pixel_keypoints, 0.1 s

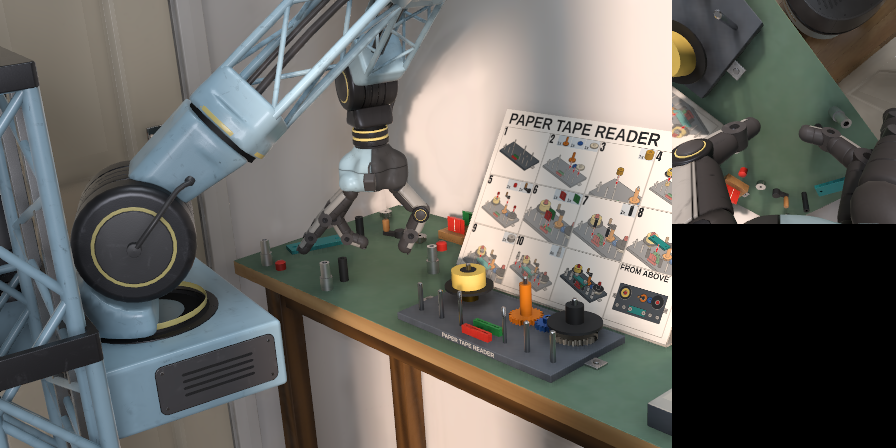R 74 36 1581, 9 94 31, -98 4 17, 49, tips 0 -44 170, 30 124 157, 0 29 160, -30 125 157. Base. Camera 621, -9 -94 -32

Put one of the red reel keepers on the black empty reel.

R527429508548529509515531507t500510488i500500500m500498500r500500500 B500500500
